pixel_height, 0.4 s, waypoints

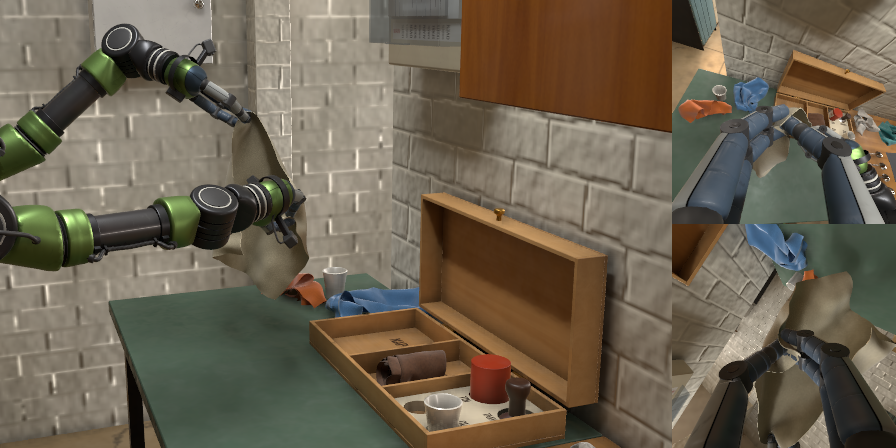R -84 326 1486, 21 37 90, -80 60 -6, 0, tips 0 -3 146, 12 5 147, -12 5 147. L -168 167 1569, 80 59 14, 35 -26 -90, 0, tips 0 4 145, 12 -3 147, -12 -2 147. Base. Camera 586, 0 23 97, 100 0 0

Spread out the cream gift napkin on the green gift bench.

R290212266488503487501t500525483i500479489m500479489 L243122407534520502500t500476485i500520489m500521489 B500500500
